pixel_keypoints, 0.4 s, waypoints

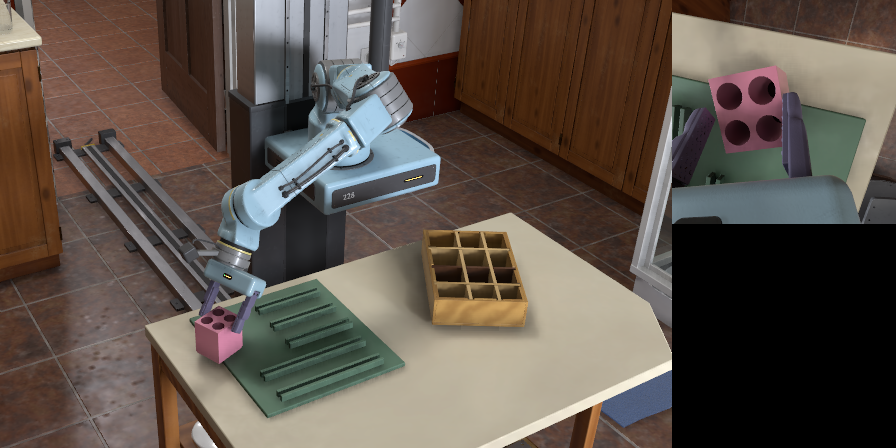R -219 149 1622, -38 92 -2, -81 -32 49, 62. Base. Camera 1029, 3 -86 -50

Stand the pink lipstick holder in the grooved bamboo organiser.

R398533500381636506363623494 B500500500
